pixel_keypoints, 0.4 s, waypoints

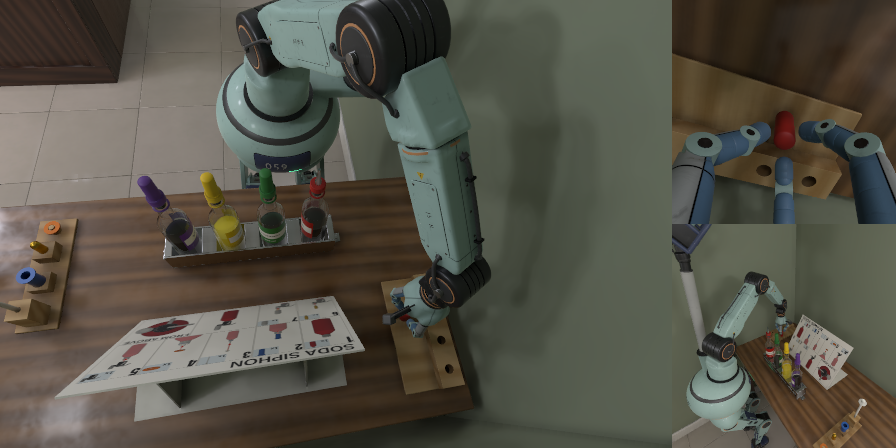R 165 193 767, -10 44 89, 5 -89 45, 32, tips 0 -23 147, 21 12 147, -22 13 147. Base. Camera 811, 10 -44 -89

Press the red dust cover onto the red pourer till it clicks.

R590611518572643521571619511t500510500i492495500m506496500 B500500500
